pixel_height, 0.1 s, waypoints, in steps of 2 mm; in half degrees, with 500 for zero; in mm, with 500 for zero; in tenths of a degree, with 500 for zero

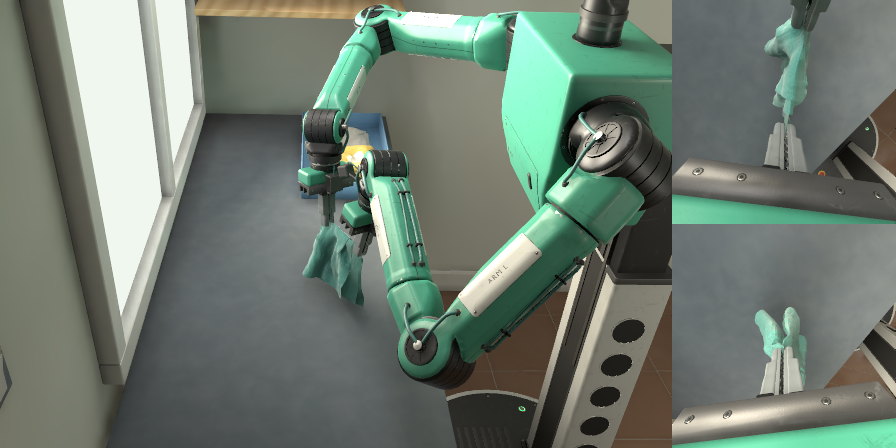R 10 825 1256, 6 98 -20, 85 5 52, 2. L 79 823 1148, -16 98 13, 85 7 53, 2. Base. Camera 1782, 2 55 83, 100 -3 0

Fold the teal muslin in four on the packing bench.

R340214479499500502498 L373243479499500502498 B500500500
